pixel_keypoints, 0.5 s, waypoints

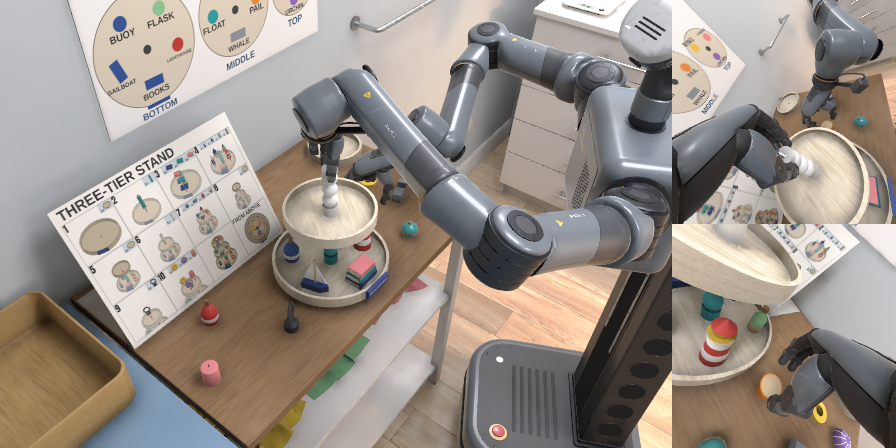R 76 -61 1393, 0 73 68, -98 -14 16, 49, tips 17 14 124, 26 79 125, 6 80 124, -13 40 67. L -10 -106 1151, -1 74 68, 0 68 -74, 24, tips 18 -25 124, 25 -65 125, 6 -66 125, -13 -41 57. Base. Camera 970, 0 -74 -68

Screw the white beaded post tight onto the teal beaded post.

R534395500549462499516456500t500500500i500500500r500500500 L493332500501425500487403501t499503500i500496500m500496500r500500500 B500500500
